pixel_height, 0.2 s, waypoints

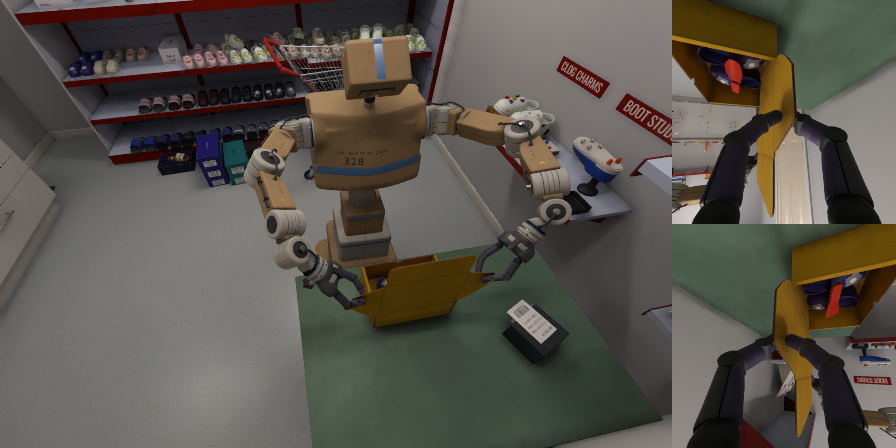R 49 738 372, 70 70 -12, 18 0 98, 3, tips 0 -10 146, 0 9 147. L 391 740 434, -61 71 -35, 50 0 -87, 1, tips 0 9 147, 0 -9 147. Base. Camera 961, -2 76 65, 100 2 0

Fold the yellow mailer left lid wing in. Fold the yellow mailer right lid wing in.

R360294222500508500497t500513494i500479489 L481272221500491500499t500484492i500523488 B500500500
